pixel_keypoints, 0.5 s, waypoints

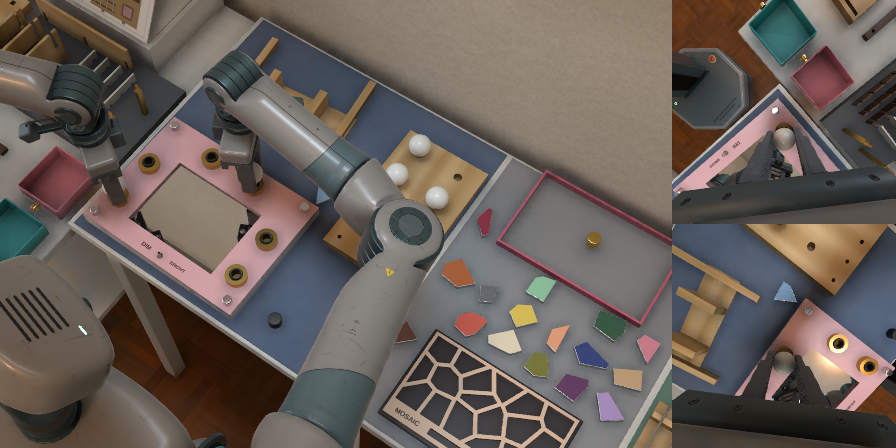R -141 -82 1608, 2 47 88, -14 88 -46, 36. L -370 -62 1602, 1 47 88, -38 -81 44, 36. Base. Camera 2226, -2 -47 -88

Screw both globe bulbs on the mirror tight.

R408366500414397502416453497 L263385500271421501289465499 B500500500
